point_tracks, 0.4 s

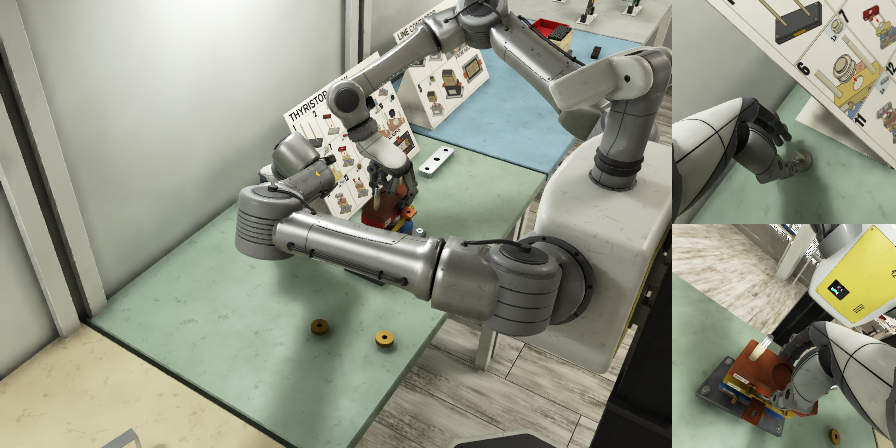R 118 -62 1413, 0 78 62, 83 35 -44, 50, tips 13 17 134, 26 83 135, 7 83 135, -11 46 60. L -125 -43 1544, 0 79 62, 51 53 -68, 32, tips 15 -26 134, 25 -75 136, 7 -75 135, -11 -43 71. Base. Camera 987, 0 -79 -62
0: (392.7, 146.4, 1.338)
1: (375.7, 188.9, 1.428)
2: (403.7, 199.4, 1.398)
3: (0.013, 0.017, 0.134)
4: (0.026, 0.083, 0.135)
5: (0.007, 0.083, 0.135)
6: (-0.011, 0.046, 0.060)
10: (279.2, 161.8, 1.470)
11: (286.9, 210.6, 1.526)
12: (276.7, 199.2, 1.562)
13: (0.015, -0.026, 0.134)
14: (0.025, -0.075, 0.136)
15: (0.007, -0.075, 0.135)
16: (-0.011, -0.043, 0.071)
base: (0.000, 0.000, 0.000)

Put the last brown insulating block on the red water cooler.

0: (393.0, 141.1, 1.331)
1: (375.2, 183.7, 1.421)
2: (405.0, 194.9, 1.389)
3: (0.013, 0.015, 0.134)
4: (0.026, 0.087, 0.135)
5: (0.007, 0.086, 0.135)
10: (280.4, 173.5, 1.490)
11: (286.7, 219.8, 1.551)
12: (279.2, 211.3, 1.578)
13: (0.016, -0.033, 0.134)
14: (0.025, -0.066, 0.136)
15: (0.007, -0.068, 0.135)
